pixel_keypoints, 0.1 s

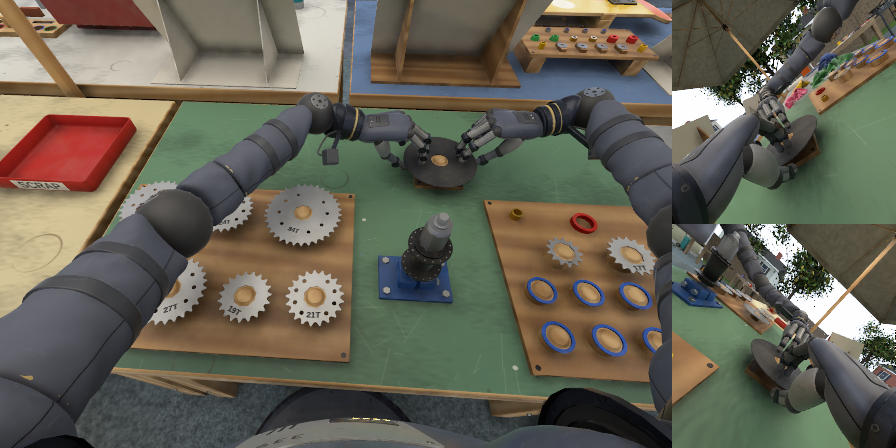R 279 -136 636, -56 48 67, -82 -26 -51, 25, tips 15 27 125, 24 66 125, 6 67 125, -10 40 66, -22 39 59. L 158 -133 634, 57 46 69, -82 30 48, 25, tips 15 -27 125, 24 -67 126, 6 -67 125, -10 -40 66, -22 -39 59. Base. Head -5 55. Camera 472, 0 -57 -82

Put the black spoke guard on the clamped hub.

R686342501635408498624398503t500500500i500500500m500500500r500500500l500500500 L549346502567410499584398504t500500500i500500499m501500501r500500500l500500500 B500500500
